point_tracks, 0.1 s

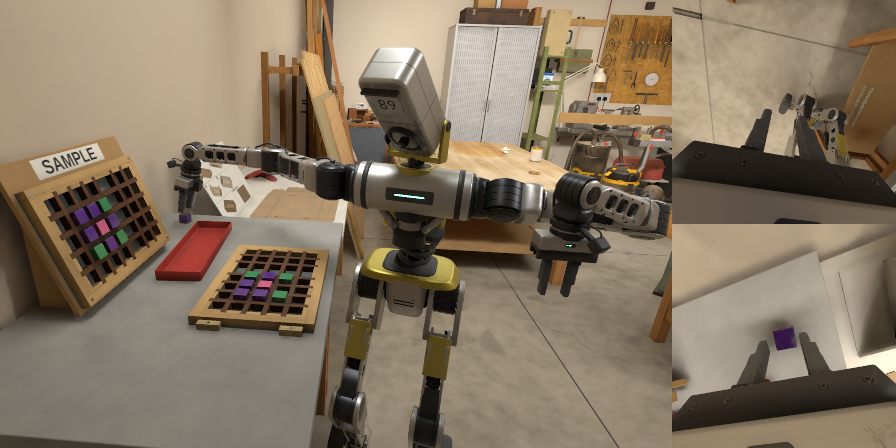R -540 -61 1488, -28 88 38, 17 -34 92, 43. L 446 133 852, -4 94 35, -99 -7 9, 35. Base. Camera 536, 3 -94 -35
0: (188.8, 174.9, 1.443)
1: (179.3, 208.7, 1.459)
2: (188.3, 203.4, 1.517)
10: (566.1, 233.6, 0.811)
11: (538.8, 286.8, 0.855)
12: (566.7, 289.1, 0.850)
base: (0.000, 0.000, 0.000)

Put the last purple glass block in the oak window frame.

0: (189.0, 176.6, 1.445)
1: (179.2, 210.3, 1.461)
2: (188.2, 205.0, 1.519)
